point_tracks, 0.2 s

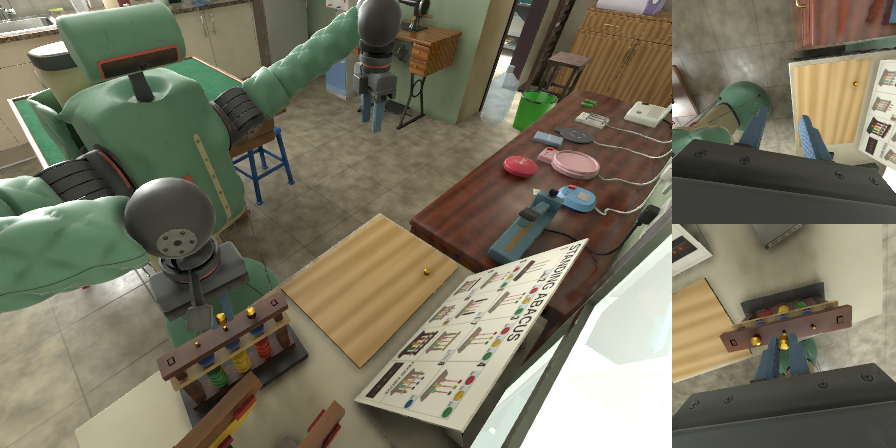R -180 143 496, 0 72 70, -81 40 -42, 14. L 84 -246 769, 0 71 70, 41 64 -65, 44. Camera 675, 0 -71 -70
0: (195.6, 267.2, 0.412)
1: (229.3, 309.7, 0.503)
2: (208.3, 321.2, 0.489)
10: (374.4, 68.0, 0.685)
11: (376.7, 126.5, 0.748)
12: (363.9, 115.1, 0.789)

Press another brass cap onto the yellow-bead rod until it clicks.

0: (197.5, 271.5, 0.419)
1: (226.3, 315.0, 0.506)
2: (214.0, 321.8, 0.498)
10: (374.4, 68.0, 0.685)
11: (376.7, 126.6, 0.748)
12: (363.9, 115.1, 0.789)
